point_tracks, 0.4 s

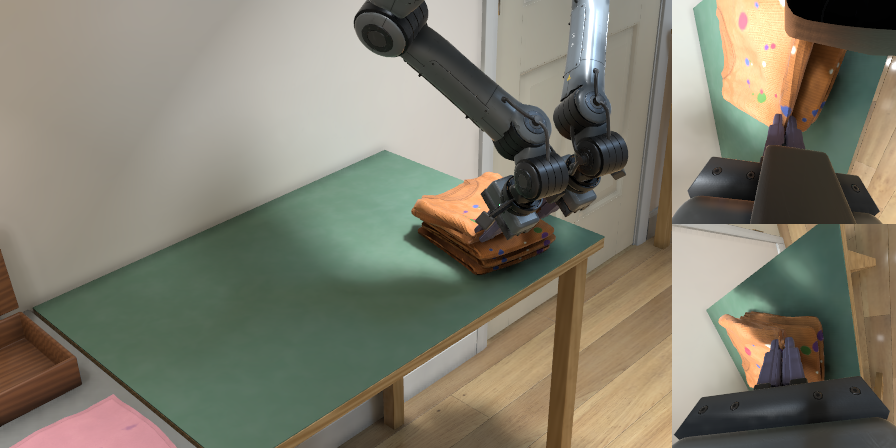R 384 -27 1830, -31 43 85, 45 85 -27, 6. L 270 13 1768, -30 44 85, 45 85 -28, 7. Base. Camera 973, -5 -87 -49
0: (573.5, 178.1, 1.728)
1: (537.0, 202.4, 1.834)
2: (544.2, 214.4, 1.827)
10: (515.3, 199.9, 1.666)
11: (488.5, 236.5, 1.764)
12: (481.2, 223.9, 1.771)
base: (0.000, 0.000, 0.000)

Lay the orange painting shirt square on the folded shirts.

0: (575.5, 179.9, 1.724)
1: (539.1, 204.6, 1.829)
2: (545.6, 215.5, 1.822)
10: (516.9, 201.7, 1.662)
11: (489.6, 237.7, 1.761)
12: (482.9, 226.1, 1.767)
